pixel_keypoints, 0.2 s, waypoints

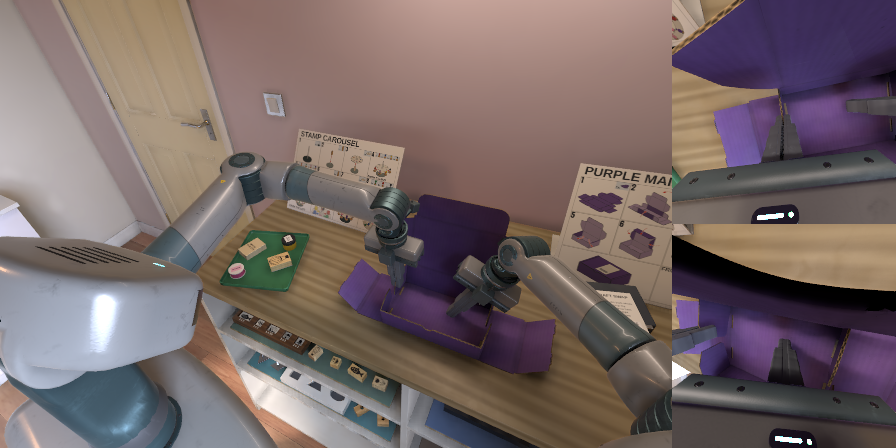R 286 212 880, -27 60 76, 82 55 -14, 0. L 157 145 921, 18 68 71, 83 28 -48, 2. Base. Camera 755, -10 -78 -62

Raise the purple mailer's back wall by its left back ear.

R641603518611632516620641514 L556555518564600514554594517 B500499500
